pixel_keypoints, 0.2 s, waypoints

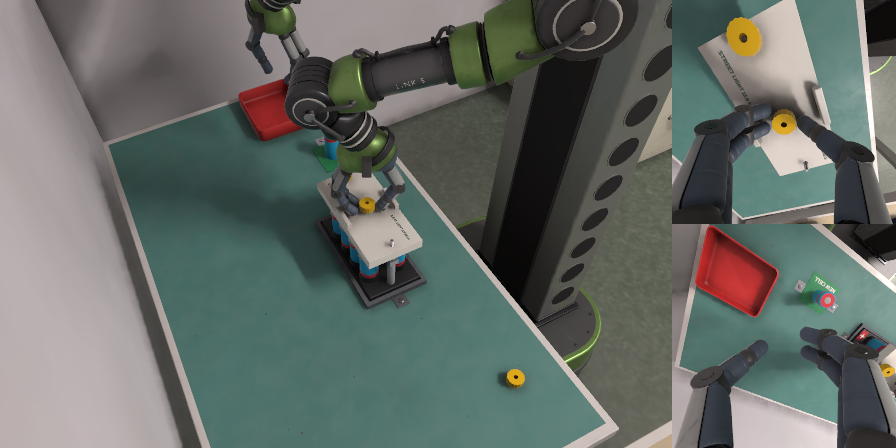R -106 -288 1106, 6 64 76, 87 34 -35, 35, tips 0 -26 145, 12 26 146, -12 26 146. L 51 -35 972, 4 64 77, 100 0 -6, 29, tips 0 23 145, 12 -22 147, -12 -22 147. Base. Camera 1557, -6 -64 -76

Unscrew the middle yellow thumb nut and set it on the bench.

R434181500430263501456275499t500500500i500500500m500500500 L528386500540478489519456510t500499500i500501500m500501500 B500500500
